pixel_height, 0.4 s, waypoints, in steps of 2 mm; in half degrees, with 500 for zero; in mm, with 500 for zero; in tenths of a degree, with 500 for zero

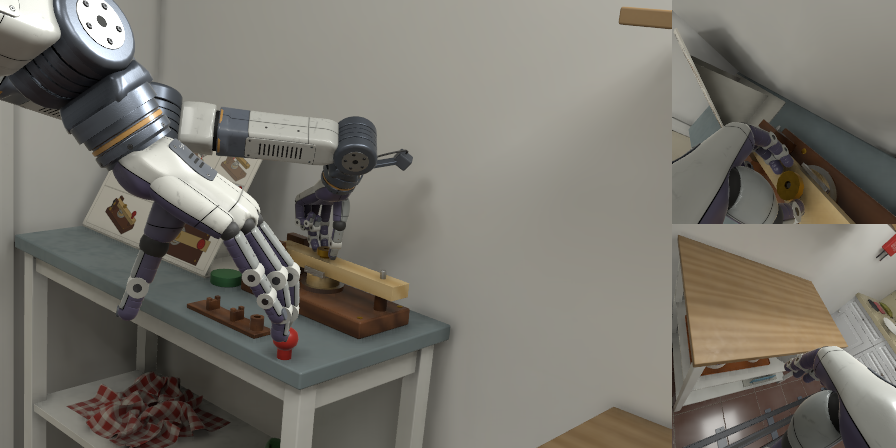R -81 248 680, 0 100 0, 100 0 1, 96, tips 15 -12 123, 21 106 124, 4 106 125, -13 107 122, -28 104 102. L 20 426 1538, 1 100 0, 43 0 -90, 36, tips 15 -21 125, 24 -72 125, 6 -72 125, -10 -40 66, -21 -39 59. Base. Camera 1409, 2 24 97, 100 -8 0

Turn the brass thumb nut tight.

R204310580500500500500 L325246491500497501499t500500500i500500500r500500500l500500500 B500500500
